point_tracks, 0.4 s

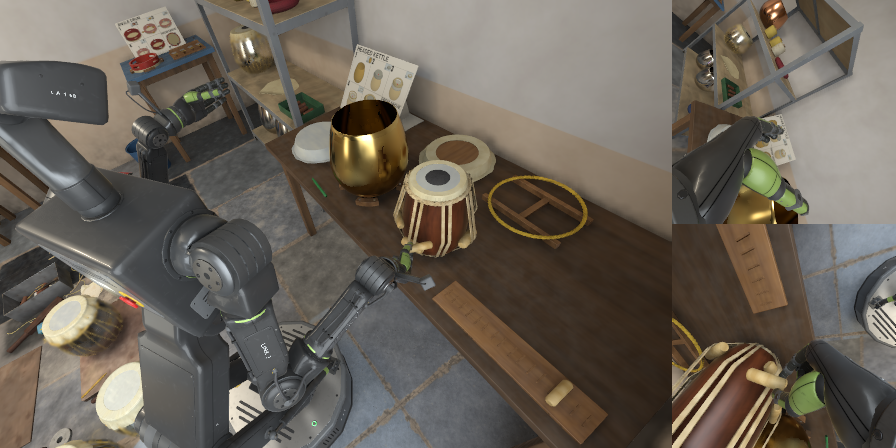R 197 70 818, 43 -62 66, 20 78 60, 6, tips 16 33 124, 16 63 125, 7 45 63, -10 43 56, -22 41 51. L -322 -380 851, 92 -39 -3, 21 58 -79, 96, tips 15 12 123, 21 -106 124, 4 -106 125, -13 -107 122, -28 -104 102. Base. Camera 821, -17 -65 -74
0: (395.5, 282.6, 0.739)
1: (408.5, 245.5, 0.810)
2: (409.0, 252.7, 0.826)
3: (0.016, 0.033, 0.124)
4: (0.016, 0.063, 0.125)
5: (0.007, 0.045, 0.063)
6: (-0.010, 0.043, 0.056)
7: (-0.022, 0.041, 0.051)
10: (180.1, 103.3, 0.855)
11: (217.3, 91.0, 0.805)
12: (220.8, 81.5, 0.896)
13: (0.015, 0.012, 0.123)
14: (0.021, -0.106, 0.124)
15: (0.004, -0.106, 0.125)
16: (-0.013, -0.107, 0.122)
17: (-0.028, -0.104, 0.102)
base: (0.000, 0.000, 0.000)

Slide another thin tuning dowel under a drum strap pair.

0: (397.9, 281.0, 0.743)
1: (410.4, 245.2, 0.817)
2: (410.9, 250.7, 0.829)
3: (0.018, 0.053, 0.117)
4: (0.019, 0.043, 0.118)
6: (-0.011, 0.043, 0.056)
7: (-0.021, 0.041, 0.051)
10: (180.1, 103.3, 0.855)
11: (217.3, 91.0, 0.805)
12: (220.9, 81.5, 0.896)
